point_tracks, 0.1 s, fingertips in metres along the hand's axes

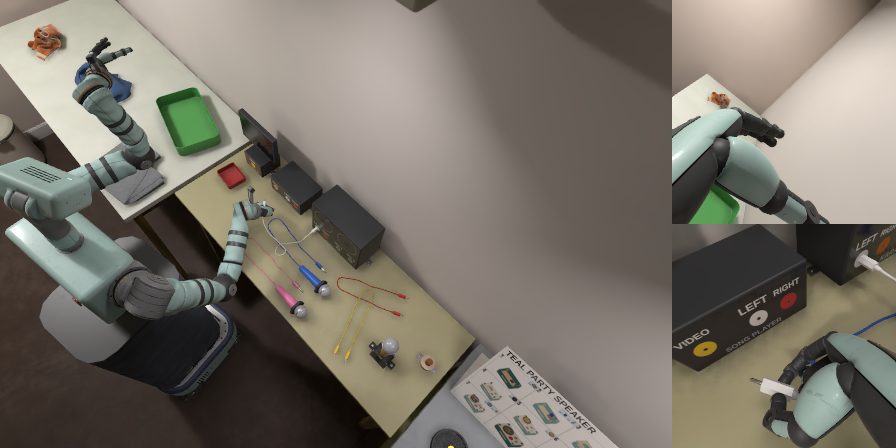R -298 -76 1624, -28 -31 91, 84 37 39, 2, tips 14 28 90, 16 47 91, 5 37 53. L -624 -507 1120, 51 -74 44, 85 40 -34, 81, tips 13 10 103, 18 -89 104, 3 -89 105. Base. Camera 1464, 6 -48 -88
0: (266.4, 212.9, 1.515)
1: (260.5, 203.5, 1.620)
2: (265.4, 205.6, 1.628)
3 thumb: (0.014, 0.028, 0.090)
4 index: (0.016, 0.047, 0.091)
5 middle: (0.005, 0.037, 0.053)
10: (82.4, 68.7, 1.067)
11: (127.9, 49.4, 1.103)
12: (104.3, 40.8, 1.136)
13 thumb: (0.013, 0.010, 0.103)
14 index: (0.018, -0.089, 0.104)
15 middle: (0.003, -0.089, 0.105)
base: (0.000, 0.000, 0.000)

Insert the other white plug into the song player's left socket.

0: (268.7, 214.0, 1.519)
1: (265.2, 203.3, 1.625)
2: (269.3, 205.8, 1.632)
3 thumb: (0.016, 0.035, 0.087)
4 index: (0.017, 0.041, 0.088)
10: (82.4, 68.7, 1.066)
11: (128.0, 49.4, 1.103)
12: (104.4, 40.7, 1.136)
